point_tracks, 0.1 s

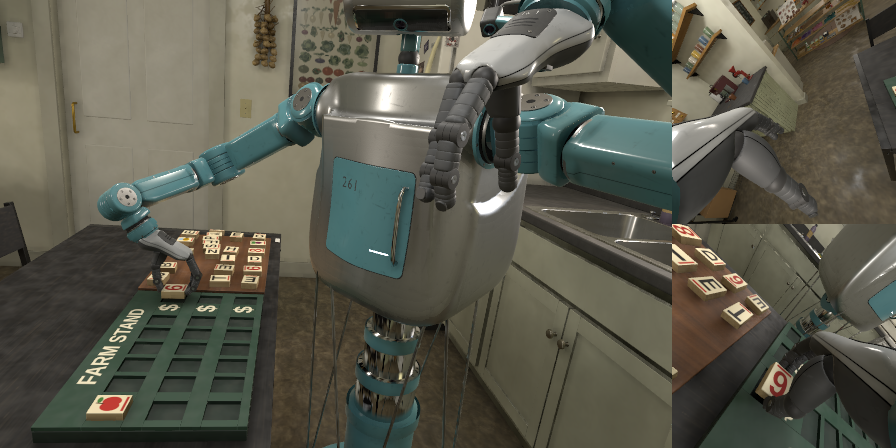R -365 143 971, -8 96 26, 99 5 13, 45, tips 15 17 124, 21 77 125, 4 77 125. L 113 -33 348, -9 96 27, 73 -12 68, 96, tips 15 12 123, 21 -106 124, 4 -106 125. Base. Camera 1234, 9 -96 -27
0: (173.3, 235.5, 0.940)
1: (159.1, 285.5, 0.967)
2: (189.1, 286.4, 0.975)
3: (0.015, 0.017, 0.124)
4: (0.021, 0.077, 0.125)
5: (0.004, 0.077, 0.125)
10: (503.0, 21.5, 0.316)
11: (507.1, 178.2, 0.387)
12: (434.0, 186.6, 0.308)
13: (0.015, 0.012, 0.123)
14: (0.021, -0.106, 0.124)
15: (0.004, -0.106, 0.125)
base: (0.000, 0.000, 0.000)

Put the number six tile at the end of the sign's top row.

0: (172.9, 238.0, 0.942)
1: (162.1, 287.9, 0.970)
2: (185.3, 288.6, 0.977)
3: (0.016, 0.029, 0.122)
4: (0.021, 0.071, 0.124)
5: (0.004, 0.073, 0.124)
